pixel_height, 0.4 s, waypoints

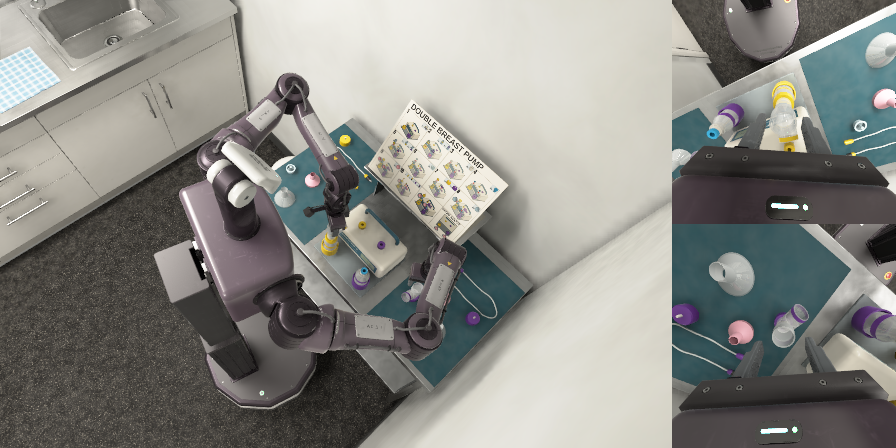R 384 1420 481, 0 100 0, -98 -1 19, 60. L 86 1357 657, 1 100 0, -22 0 98, 51. Base. Camera 1553, 6 90 44, 100 -7 0

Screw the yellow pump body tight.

R420283133 L332225195500501500481 B500500500
